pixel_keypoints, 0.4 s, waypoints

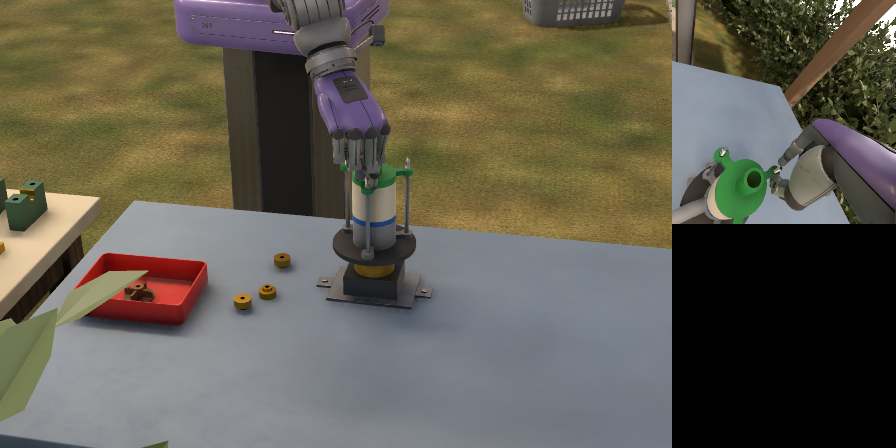R 39 -63 1313, 2 87 49, 46 43 -78, 2, tips 15 33 122, 16 63 122, 6 36 87, -8 31 78, -18 32 70. Base. Camera 1561, -2 -88 -47

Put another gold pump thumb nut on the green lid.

R529295501527420501533432497t500501500i500500500m501500500r500500500l500500501 B500500500
